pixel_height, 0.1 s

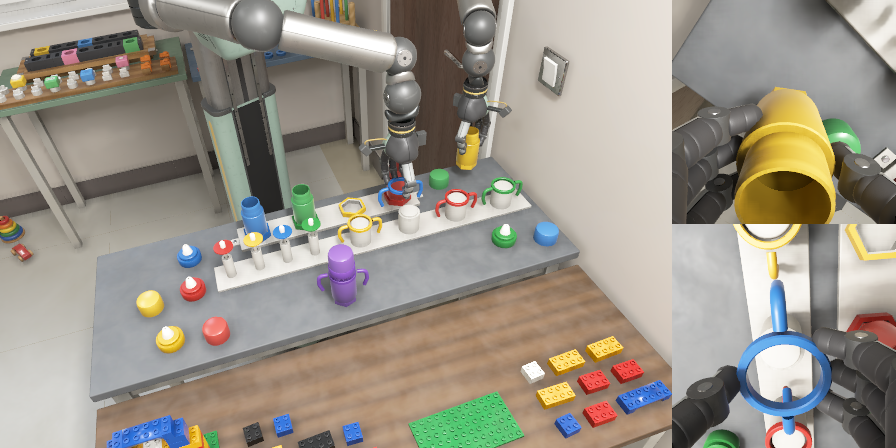R 96 779 969, 0 100 -1, -29 0 96, 54, tips 0 -36 144, 23 27 146, 0 36 147, -23 27 146. L 298 815 1172, 0 100 -1, -60 -1 -80, 49, tips 0 35 144, 23 -22 145, 0 -32 147, -23 -22 145. Base. Camera 933, -5 68 73, 100 7 0

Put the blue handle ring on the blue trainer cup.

R377168199501500500485t500547478i500475492m500465490r500474492 L452131168500501500485t500454480i500524491m500535487r500525490 B500500500
